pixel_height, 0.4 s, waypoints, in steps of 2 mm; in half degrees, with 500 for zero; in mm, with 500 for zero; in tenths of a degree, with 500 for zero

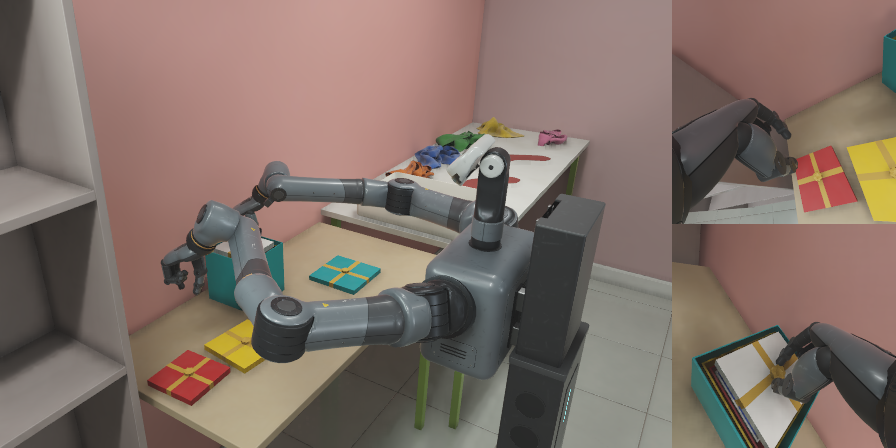R -266 762 1554, 0 100 0, -99 0 13, 9, tips 17 28 123, 25 64 125, 6 44 69, -13 41 61. L -341 706 1186, 0 100 0, 94 0 -34, 17, tips 16 -23 123, 26 -69 125, 6 -44 74, -13 -40 66. Base. Camera 1698, 0 42 91, 100 -1 0

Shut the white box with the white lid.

R243240464500500500491t501504499i500497499m500500500r500500500 L186286496500500500501t500500500i500500500m500500500r500500500 B500500500
